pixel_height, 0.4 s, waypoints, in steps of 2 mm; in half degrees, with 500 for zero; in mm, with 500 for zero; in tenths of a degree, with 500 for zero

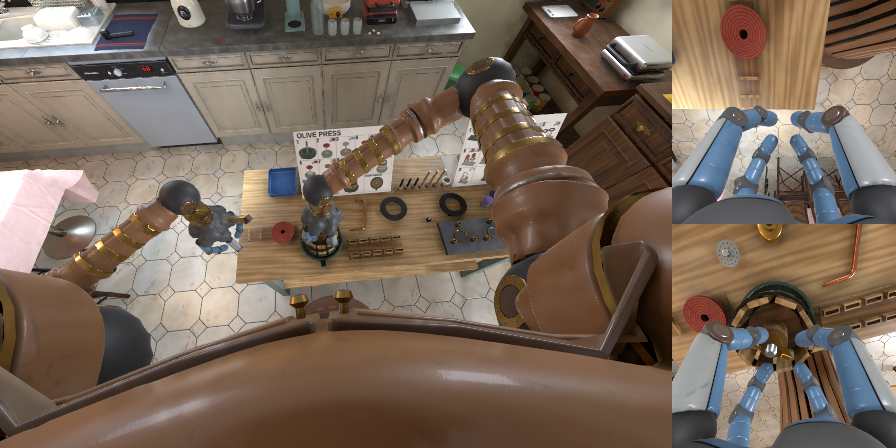R -44 787 331, 0 100 1, 56 1 -83, 61, tips 0 -44 179, 36 0 178, -1 37 178, -38 0 178. L -362 747 282, 0 100 0, 78 0 -62, 34, tips 0 27 179, 27 0 179, 0 -27 179, -27 0 179. Base. Camera 1743, 0 91 42, 100 0 0

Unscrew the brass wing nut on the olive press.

R323232478499498500534t500484497i519500501m501518501r484500501 L229240498500500500499i500500500m500500500r500500500 B500500500
